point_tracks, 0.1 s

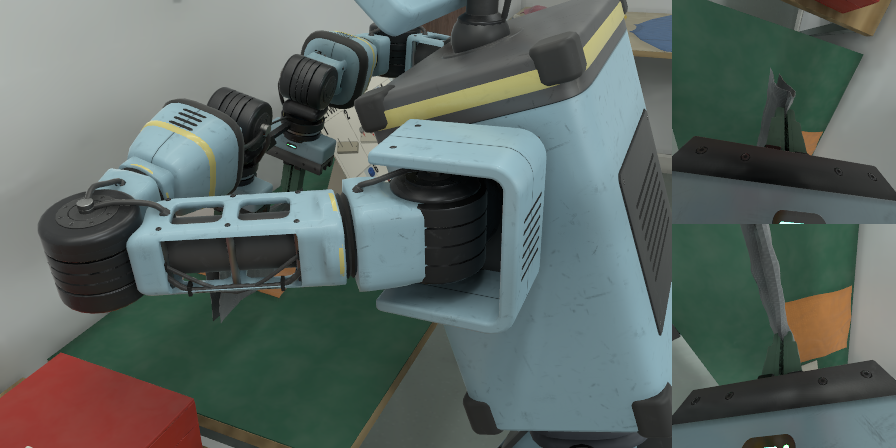R -78 -48 1200, -17 81 56, -88 -39 28, 2. L -167 31 1056, -18 81 55, -87 -39 29, 2. Base. Camera 721, -4 -89 -46
0: (299.4, 131.9, 1.132)
1: (294.6, 196.8, 1.197)
2: (283.3, 191.9, 1.203)
10: (230.6, 174.8, 0.990)
11: (216.3, 240.7, 1.059)
12: (228.7, 246.7, 1.052)
base: (0.000, 0.000, 0.000)

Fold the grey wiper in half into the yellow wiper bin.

0: (299.3, 132.0, 1.132)
1: (294.8, 197.0, 1.197)
2: (283.0, 191.9, 1.203)
10: (230.5, 175.1, 0.990)
11: (215.9, 240.9, 1.059)
12: (228.7, 247.1, 1.052)
